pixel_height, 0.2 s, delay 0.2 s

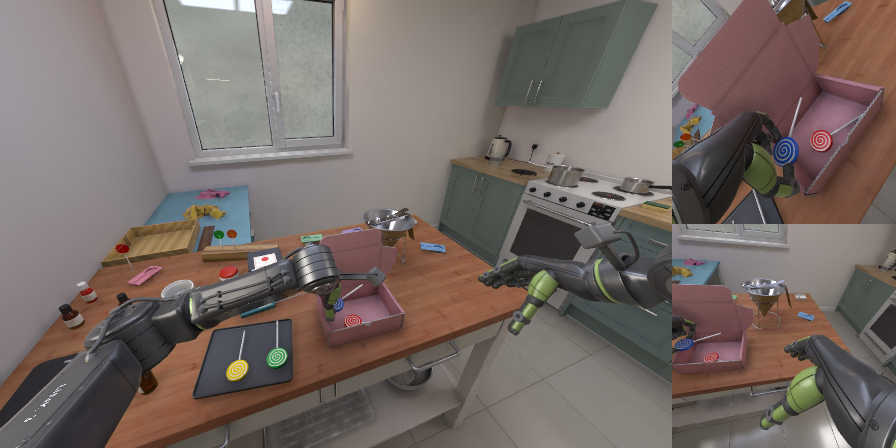R 299 328 316, -50 87 7, 15 0 99, 96, tips 15 -12 123, 21 106 124, 4 106 125, -13 107 122, -28 104 102. L -8 442 408, 0 100 -1, -9 -1 -100, 25, tips 18 -20 107, 17 -75 108, 6 -45 63, -10 -42 56, -22 -42 51. Base. Camera 520, 0 47 88, 100 0 0

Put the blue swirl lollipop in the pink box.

R498299193t500500500i500500500r500500500l500500500 L333322010501493500485t501490497i501509497m500500500r500500500l501501501
